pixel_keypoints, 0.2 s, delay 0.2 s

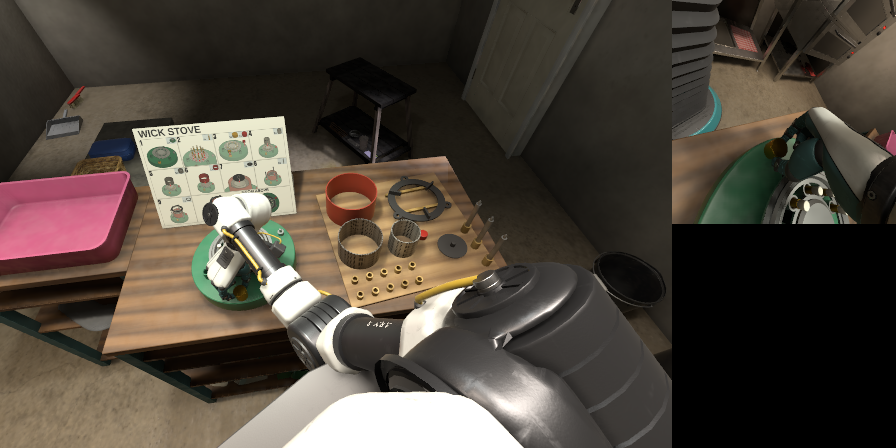R -239 160 755, 0 60 80, -65 61 -46, 13, tips 15 28 124, 15 67 125, 7 45 70, -10 42 62, -21 41 56. Base. Head -39 52. Camera 775, 0 -62 -79

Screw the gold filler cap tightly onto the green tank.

R388560498408588501396605496t499495500i501505500m500500499r500500500l500500500 B500500500 E500500
